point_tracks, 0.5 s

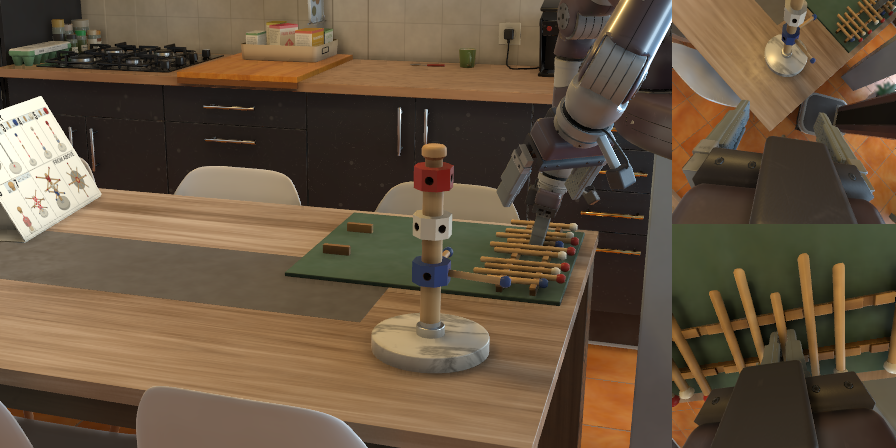R 435 37 2207, -19 92 34, 32 -27 91, 11. L 272 -45 1354, -22 59 78, 94 -10 34, 94. Base. Camera 1445, -1 -96 -29
0: (550.6, 188.5, 2.166)
1: (534.9, 242.2, 2.194)
2: (536.9, 238.1, 2.221)
10: (575.9, 129.3, 1.261)
11: (576.5, 185.0, 1.374)
12: (501.9, 192.9, 1.335)
base: (0.000, 0.000, 0.000)

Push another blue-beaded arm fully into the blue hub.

0: (544.3, 173.6, 2.143)
1: (524.8, 226.8, 2.169)
2: (524.6, 224.4, 2.188)
10: (575.5, 128.9, 1.262)
11: (576.1, 184.6, 1.374)
12: (501.6, 192.6, 1.336)
